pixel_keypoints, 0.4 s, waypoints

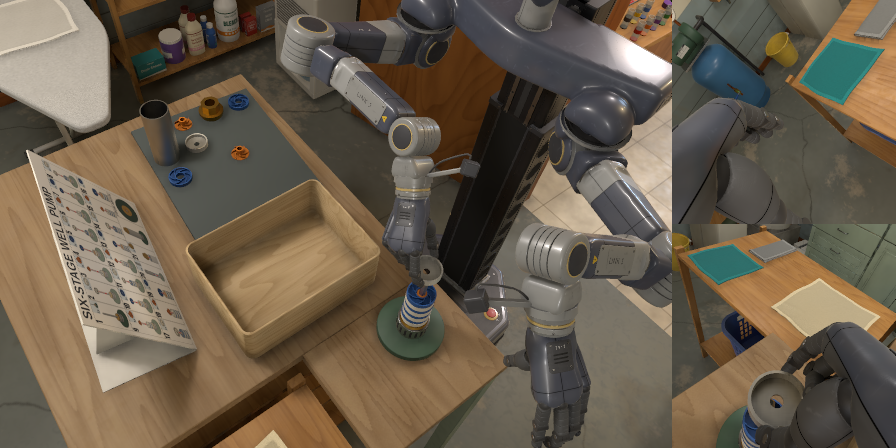R 162 79 1035, 34 69 64, -46 71 -53, 34, tips 15 12 125, 15 78 125, 7 45 63, -10 43 56, -22 41 51. L 268 249 817, -4 58 82, -21 -80 56, 96, tips 15 12 123, 21 -106 124, 4 -106 125, -13 -107 122, -28 -104 102. Base. Camera 1126, 5 -58 -81

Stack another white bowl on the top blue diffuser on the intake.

R575500499595558495587582503t501513499i501488499m500500500r500499500l501499501 L715712500671702500703821500
